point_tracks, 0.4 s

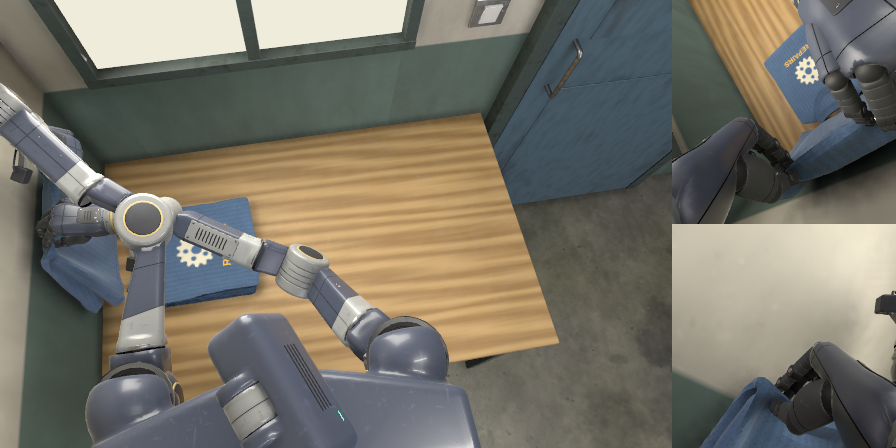R -571 35 974, -79 36 50, -61 -30 -74, 3, tips 15 32 124, 21 50 126, 3 49 127, -13 49 123, -27 49 110. L -598 -110 1033, -61 33 72, -75 2 -66, 1, tips 17 -36 125, 20 -53 126, 6 -51 126, -12 -48 122, -27 -49 109. Base. Camera 1314, 2 -39 -92
0: (80.2, 218.7, 0.914)
1: (54.7, 241.9, 0.983)
2: (42.6, 238.8, 0.966)
3: (0.015, 0.032, 0.124)
4: (0.021, 0.050, 0.126)
5: (0.003, 0.049, 0.127)
6: (-0.013, 0.049, 0.123)
7: (-0.027, 0.049, 0.110)
10: (65.2, 145.9, 0.948)
11: (47.1, 171.0, 1.027)
12: (58.3, 171.4, 1.040)
13: (0.017, -0.036, 0.125)
14: (0.020, -0.053, 0.126)
15: (0.006, -0.051, 0.126)
16: (-0.012, -0.048, 0.122)
17: (-0.027, -0.049, 0.109)
base: (0.000, 0.000, 0.000)

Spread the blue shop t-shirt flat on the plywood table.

0: (79.1, 219.8, 0.916)
1: (52.8, 242.7, 0.984)
2: (42.4, 240.0, 0.969)
3: (0.020, 0.068, 0.106)
4: (0.018, 0.027, 0.114)
5: (0.005, 0.037, 0.119)
6: (-0.013, 0.048, 0.122)
7: (-0.027, 0.049, 0.109)
10: (64.3, 147.1, 0.950)
11: (46.5, 171.9, 1.029)
12: (57.3, 172.4, 1.042)
13: (0.020, -0.075, 0.104)
14: (0.019, -0.032, 0.116)
15: (0.005, -0.039, 0.119)
16: (-0.013, -0.047, 0.121)
17: (-0.028, -0.050, 0.109)
